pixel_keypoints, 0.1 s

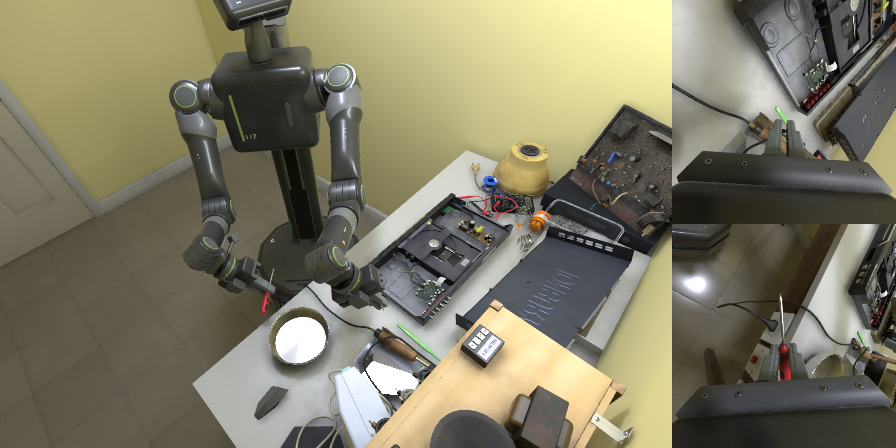R -185 181 968, 67 53 52, 74 -41 -53, 14. L 104 187 842, 60 52 61, 79 -46 -40, 6. Camera 846, -9 -69 -72

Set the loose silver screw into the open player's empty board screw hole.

R395568500430599496434596504 L513590503551612495540614509
